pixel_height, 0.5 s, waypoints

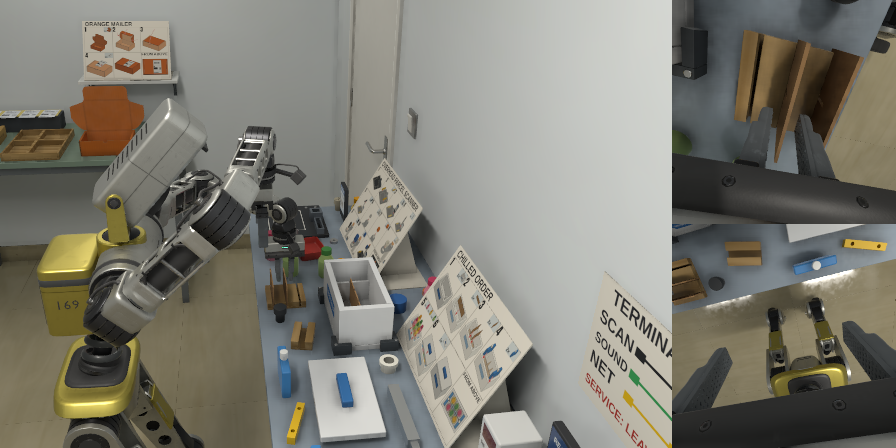R -150 648 1302, 0 100 0, 16 0 -99, 110. L -124 951 1614, 0 100 0, -99 0 -17, 24. Base. Camera 1019, 1 44 90, 100 -3 0

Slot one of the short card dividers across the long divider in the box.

L284275068500501500476
